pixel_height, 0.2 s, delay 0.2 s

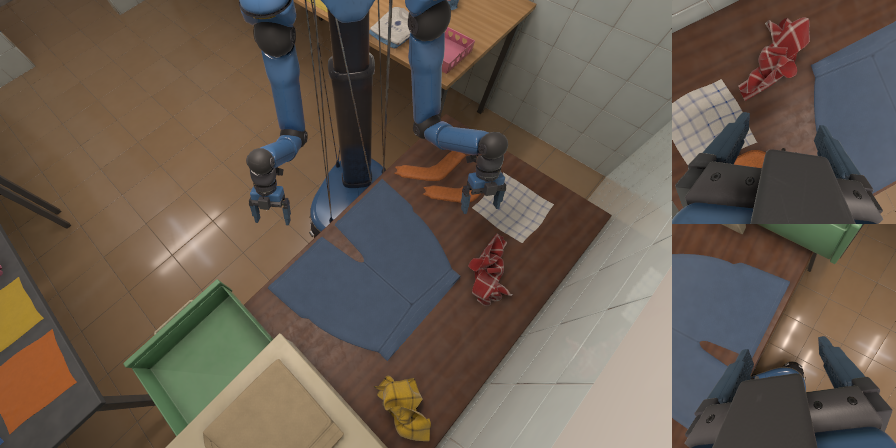R -295 1006 498, -5 93 -37, -99 0 13, 94. L 386 1025 526, 5 93 -37, -99 0 -13, 94. Base. Camera 1232, -8 90 42, 100 8 0

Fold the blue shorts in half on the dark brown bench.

R273221205 L478208186 B500500500
